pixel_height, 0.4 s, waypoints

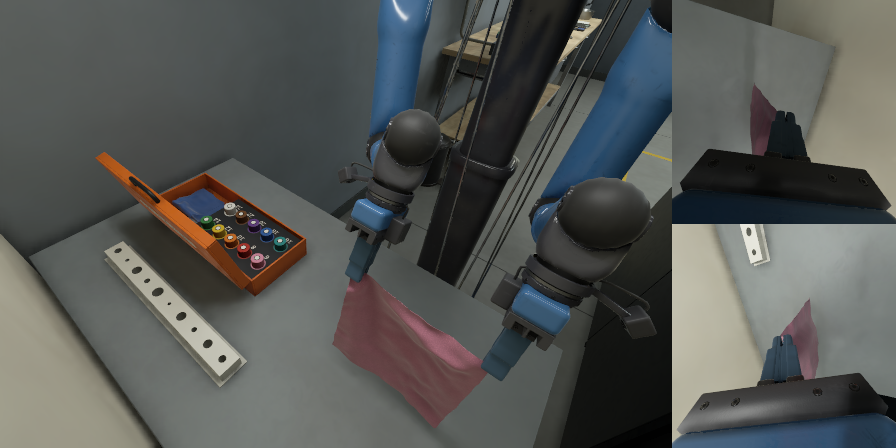R 51 417 331, -28 90 -34, 58 44 69, 2. L 226 417 182, -28 90 -34, -58 -44 -69, 1. Base. Camera 701, 3 69 73, 100 -4 0

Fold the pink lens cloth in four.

R364259278501504498498 L495347280501505499499 B500500500
